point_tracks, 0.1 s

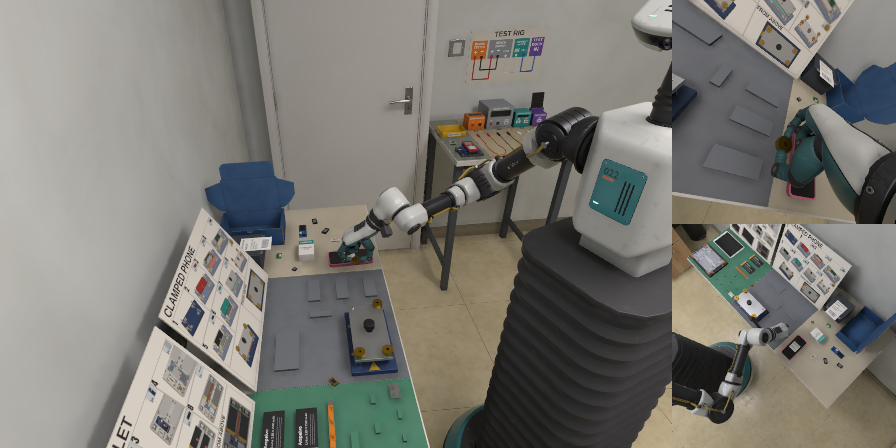R 60 113 1252, 5 84 55, -100 -1 9, 12, tips 18 28 107, 17 65 108, 6 45 63, -10 42 56, -22 42 51. Base. Camera 839, -4 -84 -54
0: (354.2, 227.6, 1.187)
1: (360.3, 260.8, 1.251)
2: (349.7, 260.7, 1.254)
3: (0.018, 0.028, 0.107)
4: (0.017, 0.065, 0.108)
5: (0.006, 0.045, 0.063)
6: (-0.010, 0.042, 0.056)
7: (-0.022, 0.042, 0.051)
base: (0.000, 0.000, 0.000)

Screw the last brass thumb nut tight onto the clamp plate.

0: (353.1, 236.8, 1.145)
1: (357.3, 270.1, 1.211)
2: (350.6, 271.1, 1.209)
3: (0.018, 0.032, 0.104)
4: (0.019, 0.058, 0.105)
6: (-0.010, 0.042, 0.057)
7: (-0.021, 0.041, 0.052)
base: (0.000, 0.000, -0.001)
